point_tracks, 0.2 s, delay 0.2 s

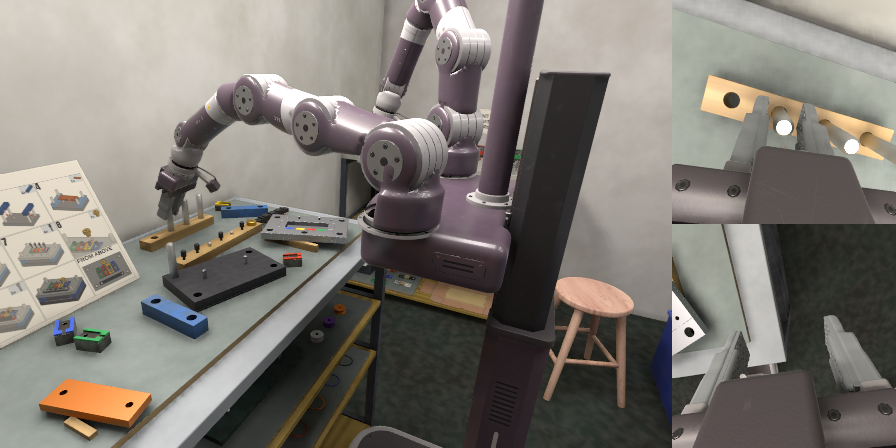R 98 -201 1250, -30 84 46, 43 -31 85, 70. L -436 -33 1066, -44 77 46, 32 -34 88, 28. Base. Camera 462, 3 -93 -36
0: (380.8, 119.5, 1.195)
1: (361.5, 159.6, 1.212)
2: (372.3, 154.6, 1.288)
10: (179.4, 172.0, 1.011)
11: (173.5, 207.5, 1.087)
12: (160.8, 213.2, 1.044)
base: (0.000, 0.000, 0.000)

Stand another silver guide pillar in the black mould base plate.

0: (380.7, 119.6, 1.195)
1: (361.4, 159.6, 1.212)
2: (372.2, 154.6, 1.288)
10: (179.8, 171.9, 1.010)
11: (171.1, 208.4, 1.078)
12: (163.7, 211.8, 1.053)
